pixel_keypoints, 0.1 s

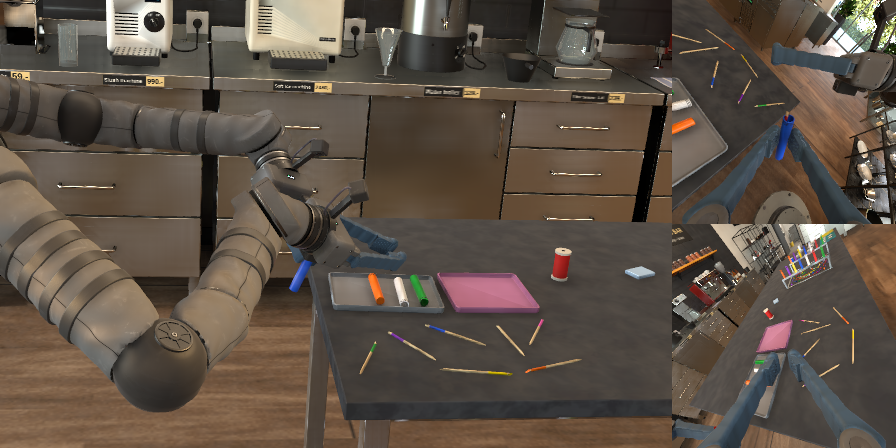R 83 45 1465, 71 24 66, 38 66 -64, 14. L -44 47 1548, 33 79 -52, -68 -18 -71, 14. Camera 699, 7 -94 -35

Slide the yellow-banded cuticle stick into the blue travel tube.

R541529501591582489594597491 L434450505456531509465532502
